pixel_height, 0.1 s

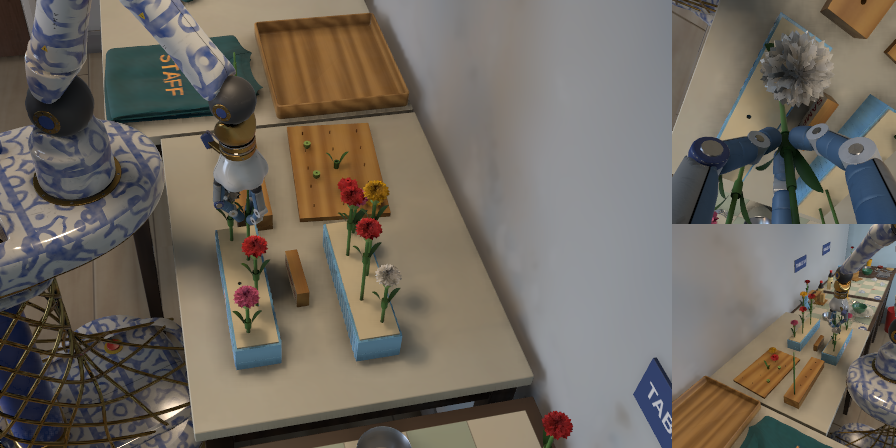R -113 1043 1030, 5 100 1, 97 -5 23, 8, tips 0 -11 146, 11 7 146, -11 6 146. Base. Camera 1225, 3 72 70, 100 -4 0

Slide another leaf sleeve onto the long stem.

R245215176500500500497t500500500i500499500m500500500 B500500500
